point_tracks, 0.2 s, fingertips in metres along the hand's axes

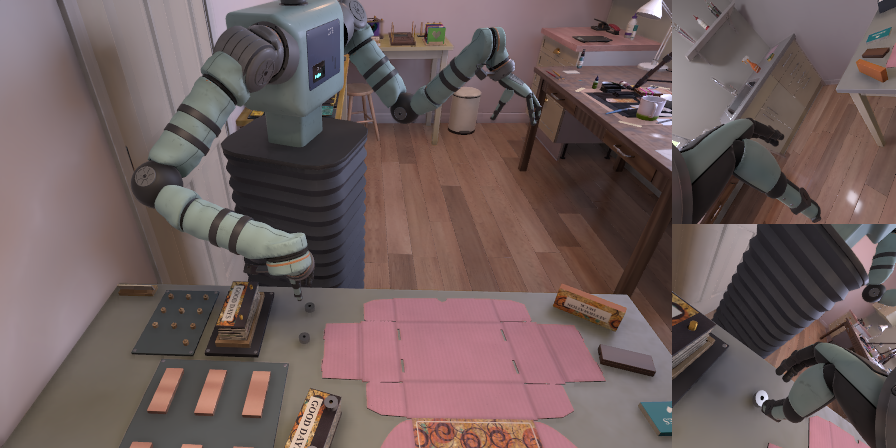R -72 141 909, 1 82 57, 25 -55 79, 35, tips 13 15 104, 20 63 106, 6 63 105. L 468 -277 1096, 2 82 57, -92 -21 34, 81, tips 13 10 103, 18 -89 104, 3 -90 105. Base. Camera 1519, -3 -82 -57
0: (298.6, 243.9, 0.841)
1: (298.0, 296.1, 0.887)
2: (305.8, 279.1, 0.931)
3 thumb: (0.013, 0.015, 0.104)
4 index: (0.020, 0.063, 0.106)
5 middle: (0.006, 0.063, 0.105)
10: (523.1, 70.9, 1.028)
11: (492.5, 115.6, 1.113)
12: (533.1, 120.2, 1.078)
13 thumb: (0.013, 0.010, 0.103)
14 index: (0.018, -0.089, 0.104)
15 middle: (0.003, -0.090, 0.105)
base: (0.000, 0.000, 0.000)

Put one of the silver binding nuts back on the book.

0: (304.9, 253.2, 0.858)
1: (306.5, 304.2, 0.904)
2: (309.9, 286.6, 0.949)
3 thumb: (0.013, 0.016, 0.104)
5 middle: (0.006, 0.064, 0.105)
10: (522.9, 71.1, 1.028)
11: (492.4, 115.7, 1.113)
12: (532.9, 120.3, 1.079)
